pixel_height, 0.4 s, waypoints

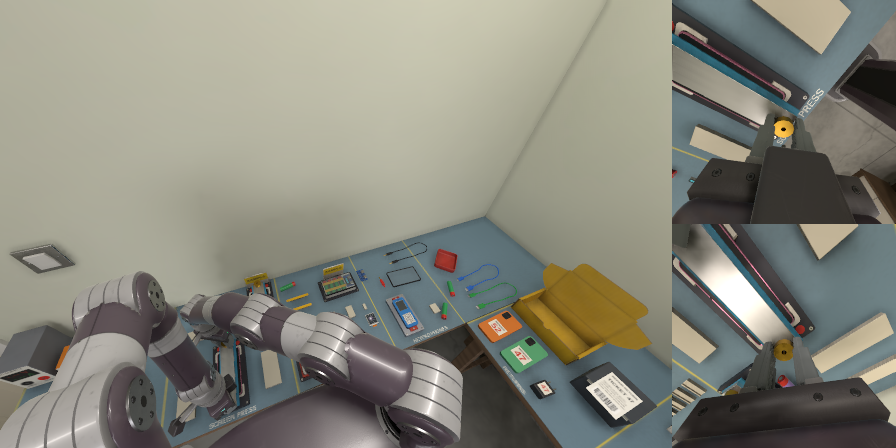R -366 838 311, 1 100 0, -99 1 14, 27. L -305 840 149, 0 100 0, 67 0 -74, 27. Base. Camera 889, 0 69 72, 100 0 0

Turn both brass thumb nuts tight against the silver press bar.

R224341050500483500492 L227401049500483500492 B500500500
